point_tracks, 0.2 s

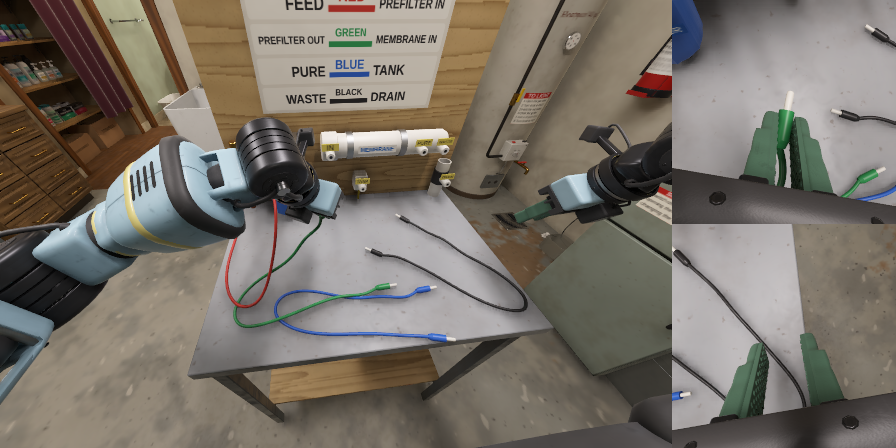R 386 -17 443, -10 33 94, 98 -14 15, 28. L -26 -26 462, 24 24 94, 91 28 -30, 12. Base. Head -7 43. Camera 443, 0 -73 -68
0: (604.8, 184.2, 0.330)
1: (519.8, 215.8, 0.439)
2: (540.4, 212.7, 0.447)
10: (299.8, 188.0, 0.349)
11: (329.3, 212.4, 0.457)
12: (315.6, 208.3, 0.467)
base: (0.000, 0.000, 0.000)
head: (-0.119, 0.752)

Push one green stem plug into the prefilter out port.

10: (290.9, 173.9, 0.343)
11: (312.7, 199.2, 0.458)
12: (303.2, 198.0, 0.461)
head: (-0.117, 0.752)
